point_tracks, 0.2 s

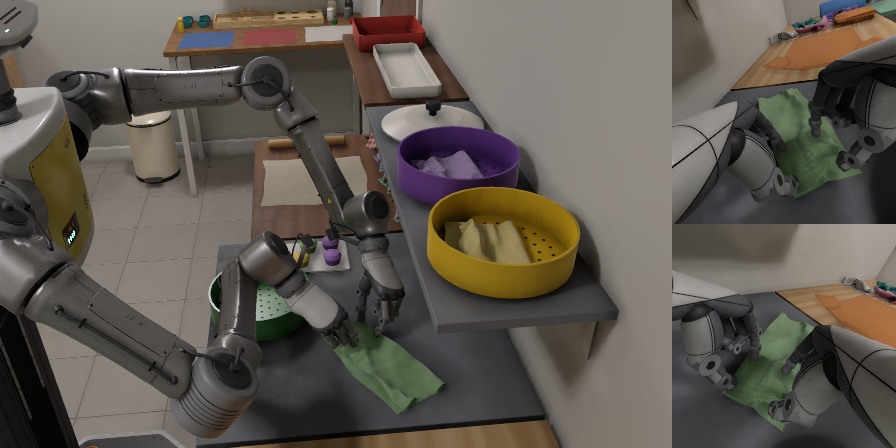R 13 222 1310, 32 63 70, 64 40 -66, 25, tips 14 22 134, 16 80 136, 7 47 80, -11 44 71. L 69 205 1341, -23 90 36, -57 -43 70, 22, tips 14 -24 134, 17 -78 135, 7 -47 81, -11 -43 72. Base. Camera 919, -3 -84 -54
0: (321.5, 300.3, 1.226)
1: (334.4, 327.4, 1.325)
2: (349.0, 338.9, 1.296)
3: (0.014, 0.022, 0.134)
4: (0.016, 0.080, 0.136)
5: (0.007, 0.047, 0.080)
6: (-0.011, 0.044, 0.071)
10: (383.2, 271.4, 1.298)
11: (362.1, 317.1, 1.356)
12: (374.6, 328.0, 1.327)
13: (0.014, -0.024, 0.134)
14: (0.017, -0.078, 0.135)
15: (0.007, -0.047, 0.081)
16: (-0.011, -0.043, 0.072)
base: (0.000, 0.000, 0.000)

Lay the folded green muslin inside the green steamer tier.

0: (322.5, 300.5, 1.226)
1: (335.3, 327.6, 1.325)
2: (349.9, 339.1, 1.295)
3: (0.013, 0.022, 0.135)
4: (0.016, 0.079, 0.136)
10: (383.3, 271.5, 1.298)
11: (362.2, 317.1, 1.357)
12: (374.7, 328.1, 1.327)
15: (0.007, -0.048, 0.080)
16: (-0.011, -0.043, 0.071)
